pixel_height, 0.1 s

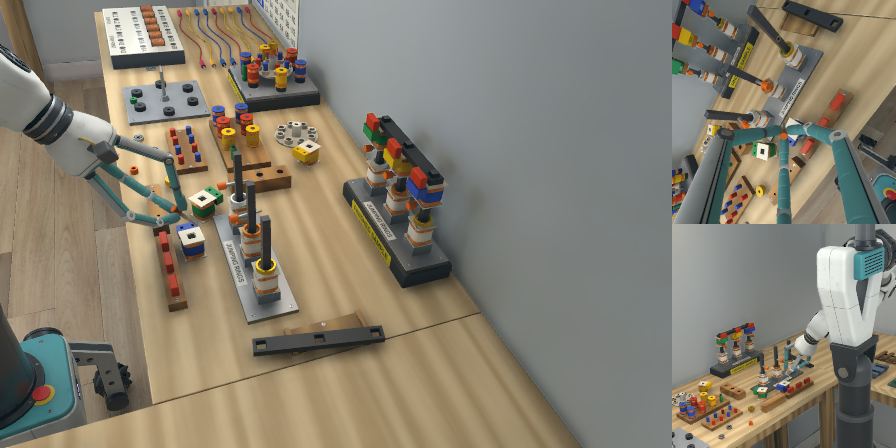R -204 529 627, 57 79 22, -74 61 -28, 8, tips 0 -10 199, 9 5 199, -10 6 199. Base. Camera 630, 5 65 76, 100 -8 0

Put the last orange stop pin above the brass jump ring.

R184221101508500477492t500505498i492496497m506496498 B500500500
